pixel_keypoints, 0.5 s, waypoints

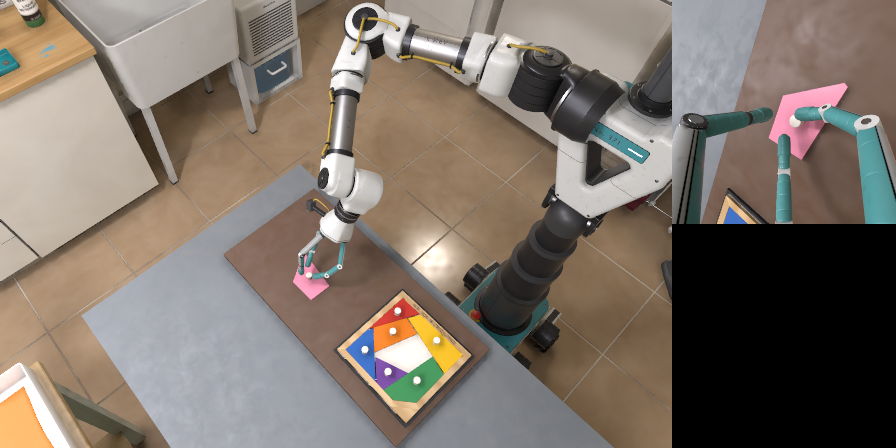R -70 118 1291, -45 68 58, 73 -10 67, 29, tips 0 -21 200, 18 10 200, -18 11 200. Base. Camera 1233, 0 -53 -85

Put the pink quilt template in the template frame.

R492531523464577520480573523t500500500i499500500m500500500 B500500500
